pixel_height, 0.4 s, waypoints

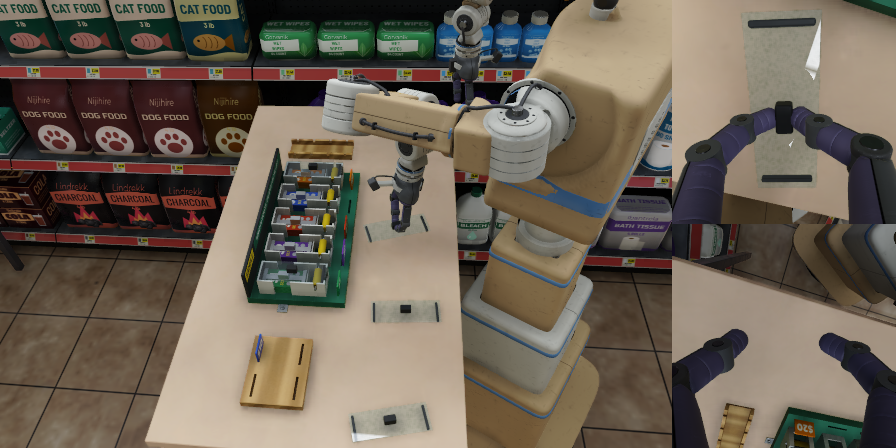R 266 874 1228, 0 100 -1, 15 -1 -99, 54, tips 0 -36 146, 0 35 146. L 84 984 932, -16 99 -3, -21 0 98, 6, tips 0 12 145, 0 -11 146. Base. Camera 1051, -4 72 69, 100 6 0

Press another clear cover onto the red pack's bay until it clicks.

R460104177500500500501t500500500i500501500 L330204111500529499494t500476487i500535477 B500500500
